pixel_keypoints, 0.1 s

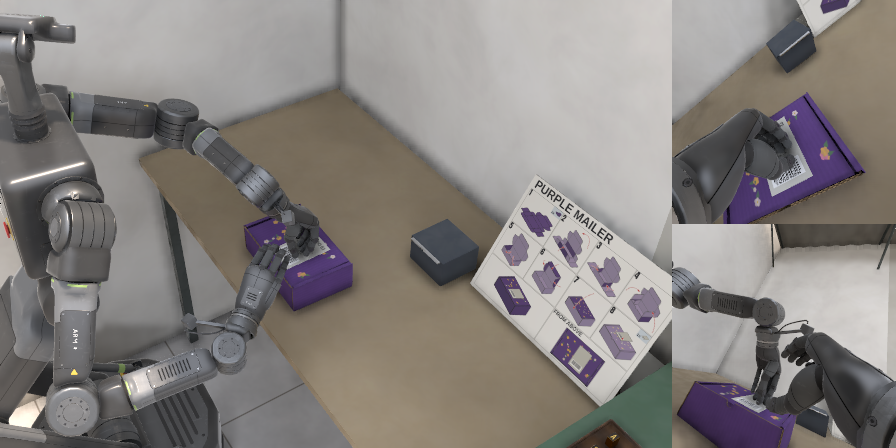R -150 89 1735, 23 -35 91, 27 -87 -41, 67, tips 15 5 125, 21 88 126, 4 88 126, -12 89 122, -27 87 110. L -80 62 1867, -6 82 56, -85 25 -46, 9, tips 15 -34 124, 21 -58 125, 4 -58 124, -13 -60 122, -27 -62 109. Base. Camera 2166, 0 -74 -67

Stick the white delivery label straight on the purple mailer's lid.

R411597500425585499434536501t500500500i500500500m500500500r500500500l499503499 L466477502457546501470540502t500499500i500498501m500498502r500499500l500500500 B500500500
